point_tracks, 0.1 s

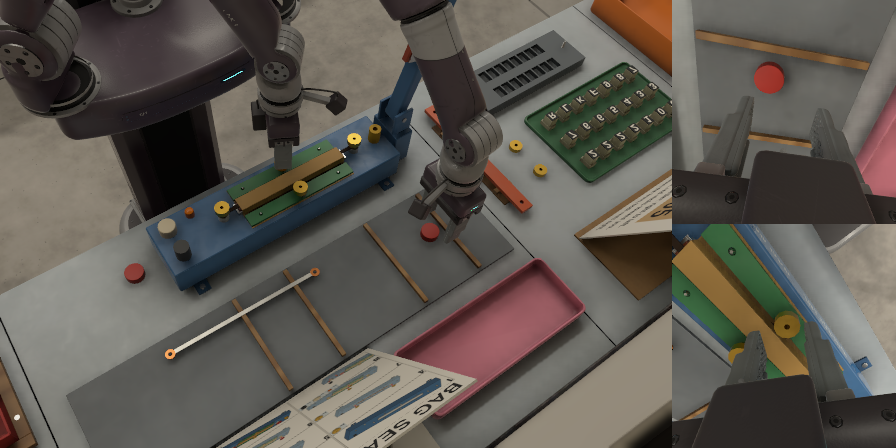R -93 -123 1071, -6 52 85, -14 -85 51, 36. L 176 -5 1054, -5 51 86, 56 73 -40, 52. Base. Camera 973, 5 -51 -86
0: (279.9, 103.1, 0.968)
1: (282.4, 163.9, 1.057)
2: (279.2, 138.1, 1.085)
10: (455.0, 179.8, 0.951)
11: (452.9, 236.0, 1.040)
12: (426.2, 205.0, 1.068)
base: (0.000, 0.000, 0.000)

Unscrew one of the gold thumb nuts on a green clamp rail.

0: (279.8, 102.8, 0.968)
1: (282.7, 163.6, 1.057)
2: (279.7, 137.7, 1.085)
10: (454.7, 179.7, 0.951)
11: (452.7, 235.9, 1.040)
12: (426.1, 204.9, 1.068)
